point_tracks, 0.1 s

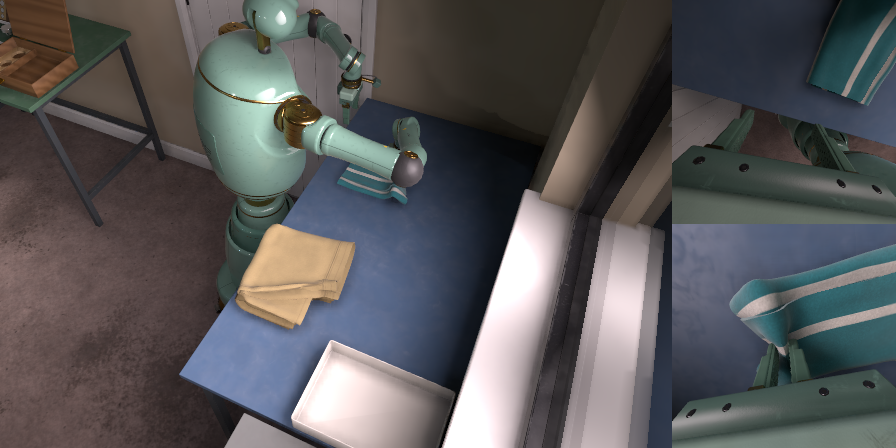R 217 -157 1799, 0 64 77, -89 -35 29, 15. L 52 -389 1856, 0 64 77, -35 72 -60, 81. Base. Camera 1338, 0 -63 -77
0: (402.4, 150.6, 1.706)
1: (403.7, 178.5, 1.794)
2: (394.1, 175.1, 1.804)
10: (350.4, 83.1, 1.763)
11: (344.9, 120.6, 1.825)
12: (354.4, 103.5, 1.886)
base: (0.000, 0.000, 0.000)

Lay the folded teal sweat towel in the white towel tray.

0: (402.1, 145.4, 1.692)
1: (402.9, 173.7, 1.779)
2: (394.2, 170.6, 1.789)
10: (350.4, 83.2, 1.763)
11: (344.9, 120.7, 1.825)
12: (354.4, 103.6, 1.886)
